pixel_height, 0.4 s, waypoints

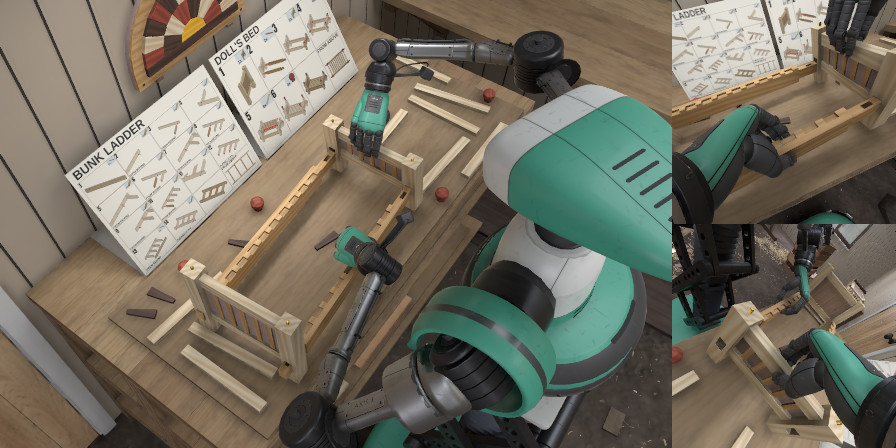R 86 1144 1021, -1 100 -5, -27 -5 -96, 11, tips 19 35 123, 20 64 126, 4 58 126, -13 53 121, -28 55 109. L 62 1210 789, 28 89 37, 78 1 -63, 18, tips 16 -27 124, 21 -61 126, 4 -59 126, -13 -58 122, -28 -56 109. Base. Camera 1320, 0 82 58, 100 0 0

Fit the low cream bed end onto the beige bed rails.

R375146178500500500489t500531485i500483494m500491496r501496499l500500500 L365246112500500500485t501468488i499513495m500511495r501505498l500501500 B500500500
